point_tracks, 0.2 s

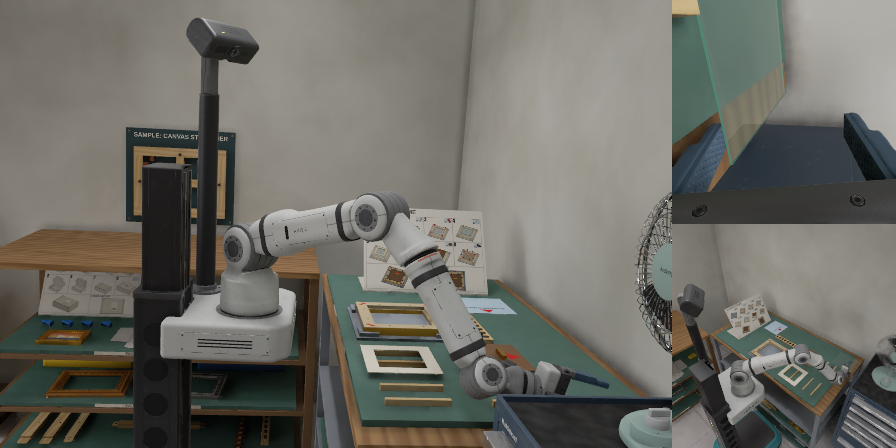R 484 348 1199, 95 28 13, 30 -95 -13, 90. Base. Camera 567, 5 -99 -16
0: (533.0, 390.8, 1.184)
1: (580.6, 432.6, 1.206)
2: (600.8, 380.0, 1.192)
base: (0.000, 0.000, 0.000)

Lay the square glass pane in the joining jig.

0: (536.7, 391.0, 1.184)
1: (587.9, 423.3, 1.204)
2: (600.7, 389.9, 1.195)
